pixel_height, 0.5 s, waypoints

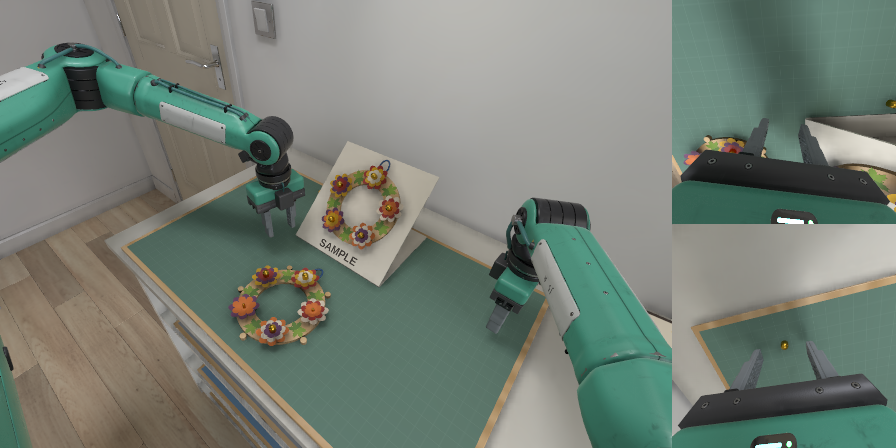R 306 525 371, 0 100 0, -69 0 -72, 64. L -120 508 585, 0 100 0, 81 1 59, 45. Base. Camera 574, 1 65 76, 100 -1 0

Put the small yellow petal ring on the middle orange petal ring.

R502311049 L316182065501454500500 B500500500
